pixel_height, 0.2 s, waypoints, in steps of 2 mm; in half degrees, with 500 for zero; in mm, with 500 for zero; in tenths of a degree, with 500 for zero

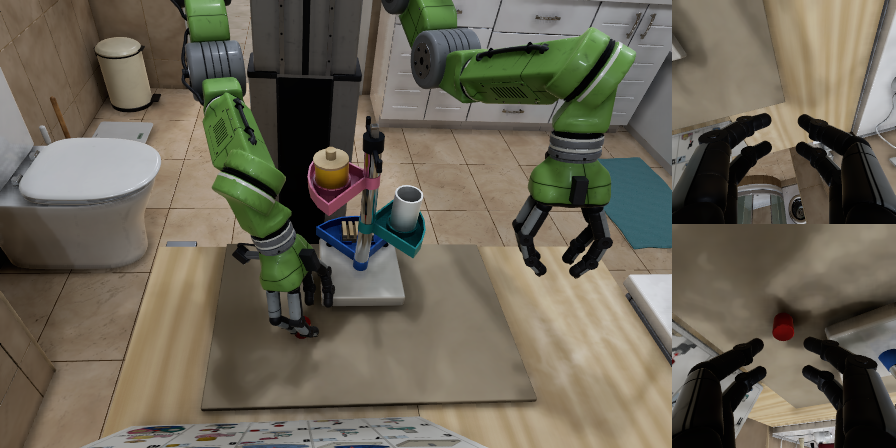R -1 606 431, 35 93 -13, 36 0 93, 44, tips 18 -30 146, 18 30 147, -18 29 146, -18 -29 146. L 336 449 425, 11 94 -32, 97 -17 -15, 29, tips 18 23 147, 18 -22 146, -18 -22 147, -18 23 147. Base. Camera 1497, 5 68 73, 100 -7 0

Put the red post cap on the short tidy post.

R309319436500500500501t500500500i500501500m500500500r500500500 L554259524500500500501t500500500i500500500m500500500r500500500 B500500500
